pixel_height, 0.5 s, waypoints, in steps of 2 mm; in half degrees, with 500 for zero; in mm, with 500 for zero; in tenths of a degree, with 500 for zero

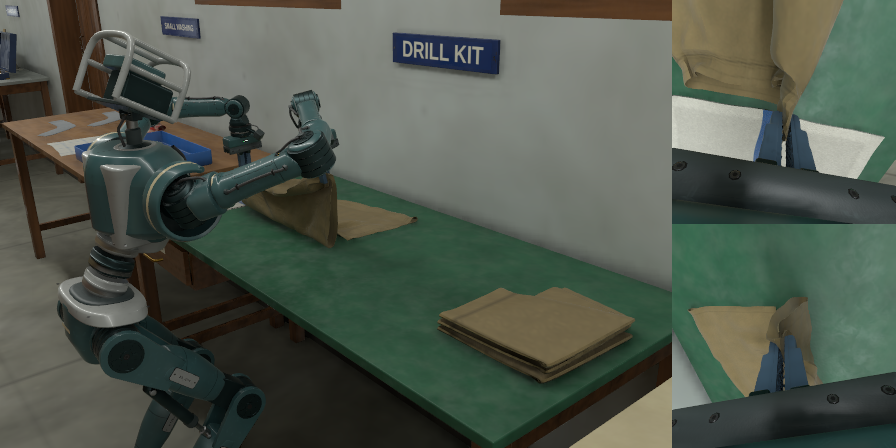R -48 516 1735, 19 97 14, -73 24 -64, 4. L -306 588 2069, 4 100 4, -81 5 -58, 6. Base. Camera 1519, -1 35 94, 100 4 0

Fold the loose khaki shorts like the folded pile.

R339172502501501499498 L253169466499498501501 B500500500
